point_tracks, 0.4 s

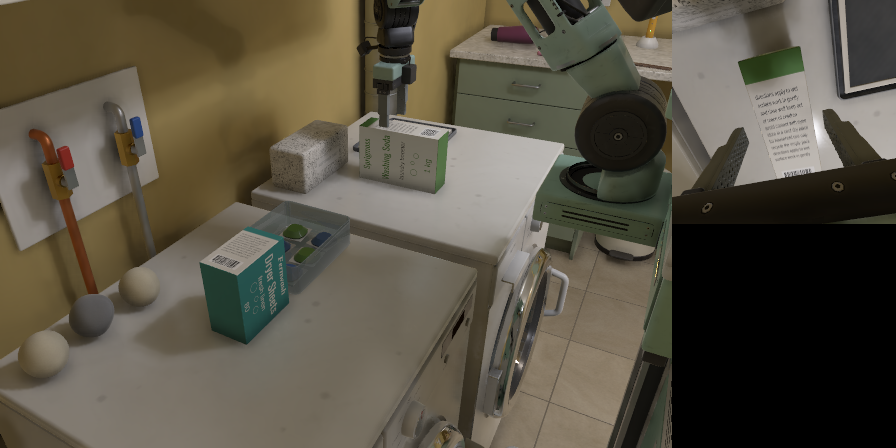R 126 -240 1248, 3 86 51, 50 -45 74, 78. Camera 591, -3 -86 -51
0: (393.5, 59.2, 1.187)
1: (382.2, 121.1, 1.212)
2: (401.3, 107.2, 1.284)

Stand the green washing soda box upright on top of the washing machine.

0: (393.1, 78.9, 1.211)
1: (382.0, 139.3, 1.236)
2: (400.7, 124.6, 1.308)
